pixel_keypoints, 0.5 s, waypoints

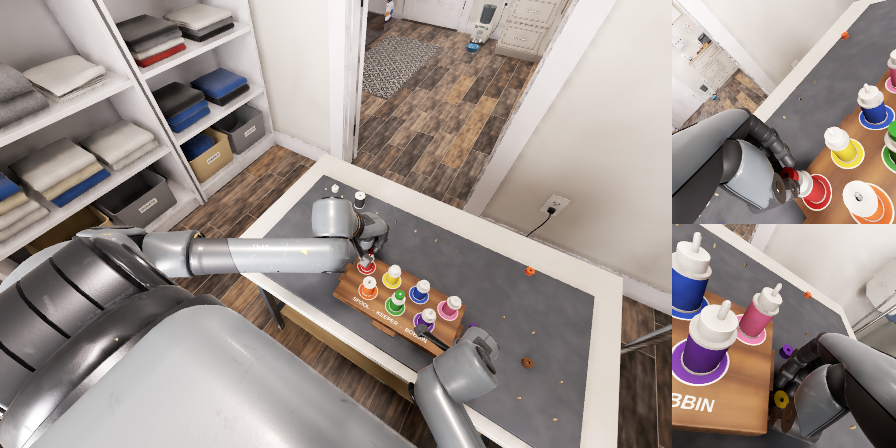R 281 290 650, 0 61 79, 82 -46 36, 22, tips 17 28 123, 25 66 124, 6 66 124, -13 40 66. L 84 63 707, 0 60 80, -76 52 -39, 13, tips 17 -32 124, 25 -61 125, 6 -61 124, -14 -43 56. Camera 723, 0 -61 -80

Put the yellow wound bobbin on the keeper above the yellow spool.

R643665500614699498629679502t500501501i500499500m500500500r500500501 L538493502530540505535534498t501493498i500504499m500503499r500500500
